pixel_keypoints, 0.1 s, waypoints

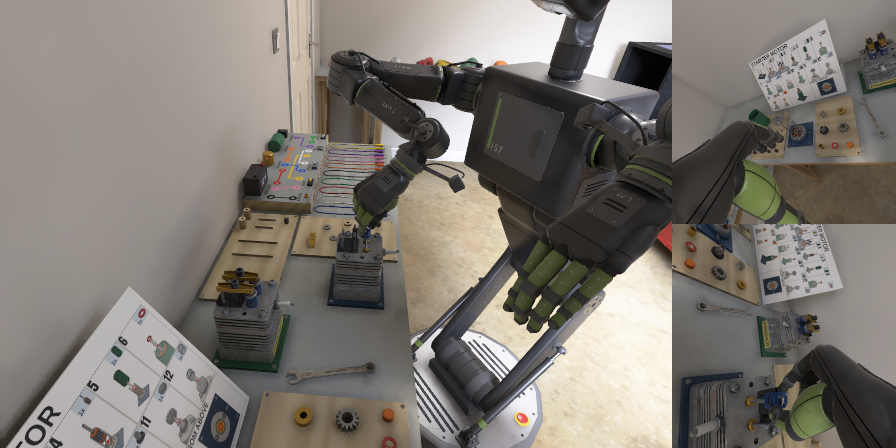R 67 7 828, -26 65 72, -73 36 -59, 9, tips 15 30 124, 15 62 125, 6 45 63, -10 43 56, -22 42 51. L 253 78 450, -2 82 56, 90 -23 36, 96, tips 15 12 123, 21 -106 124, 4 -106 125, -13 -107 122, -28 -104 102. Base. Camera 652, 2 -83 -56

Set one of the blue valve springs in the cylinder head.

R551447504534504499528509505t501509499i501491498m500500500r500500500l500500500 L754468501747578500678621500 B501500500
